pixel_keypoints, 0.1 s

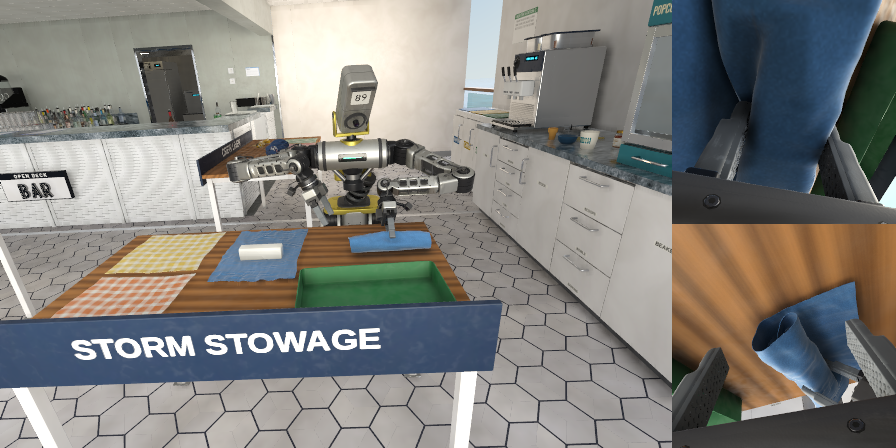R -30 -27 1254, 47 85 26, 18 -38 91, 90. L 197 50 1266, 5 90 -42, -3 -42 -91, 48. Base. Camera 1377, -6 -93 -38

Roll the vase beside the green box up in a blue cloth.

R474443500 L549479509555514504553526494 B500500500
